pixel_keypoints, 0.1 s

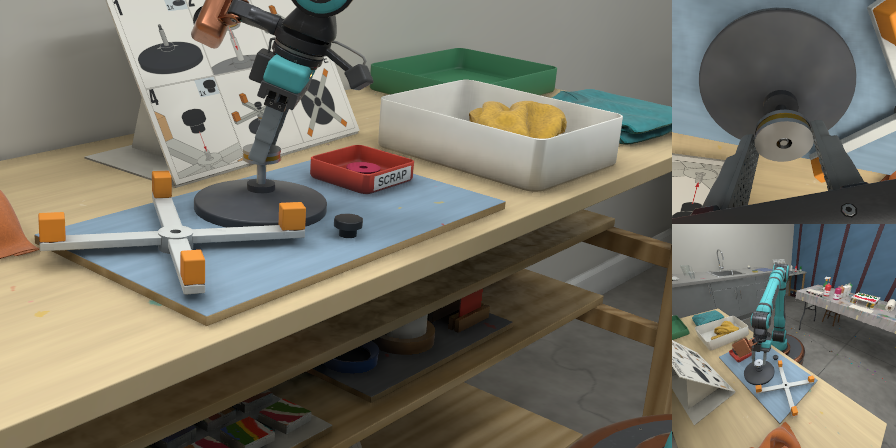R -91 -98 1328, -35 86 36, -13 34 -93, 47. Camera 466, 5 -94 -34

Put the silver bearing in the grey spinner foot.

R458278506432399503422417510
